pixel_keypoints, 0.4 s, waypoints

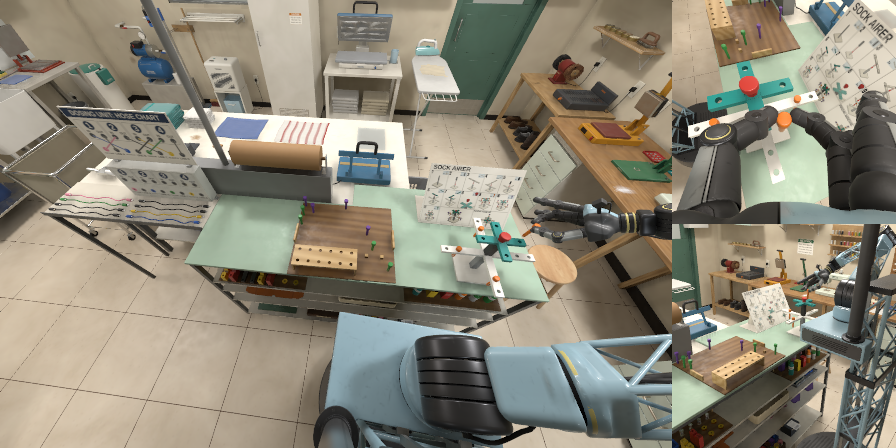R 713 5 796, -70 5 71, 47 -72 51, 13, tips 0 -19 175, 30 103 174, 0 17 177, -30 98 175. Base. Camera 1847, 0 -59 -81

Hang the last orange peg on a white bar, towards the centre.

R746530548698533547699526538t500509497i500505496m500486495r500500500 B500500500
